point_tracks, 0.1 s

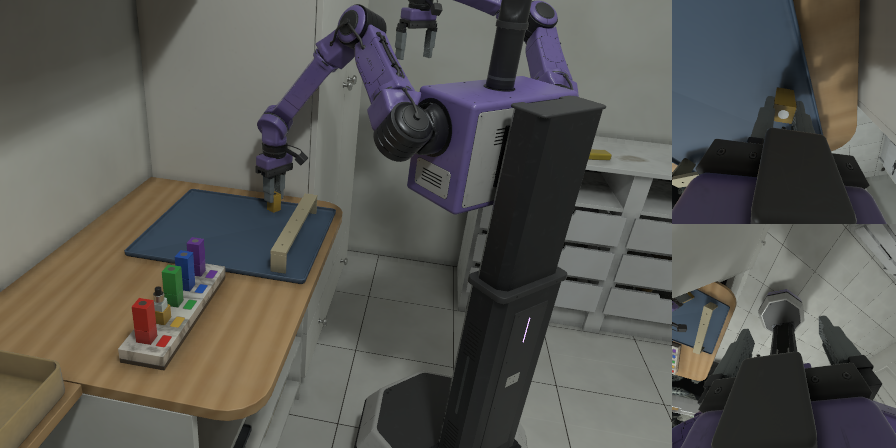R 223 -486 1589, -6 89 46, 84 -20 51, 94. L -173 -79 1550, -7 89 46, 66 -31 69, 27. Base. Camera 704, 6 -89 -46
0: (418.6, 8.3, 1.534)
1: (397.4, 53.9, 1.560)
2: (428.0, 52.0, 1.617)
10: (273.6, 154.0, 1.495)
11: (279.1, 192.3, 1.566)
12: (266.6, 196.9, 1.533)
base: (0.000, 0.000, 0.000)

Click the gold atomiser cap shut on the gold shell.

0: (418.6, 8.3, 1.534)
1: (397.4, 53.9, 1.560)
2: (428.1, 52.0, 1.617)
10: (272.9, 142.0, 1.473)
11: (277.3, 181.8, 1.541)
12: (267.0, 185.4, 1.514)
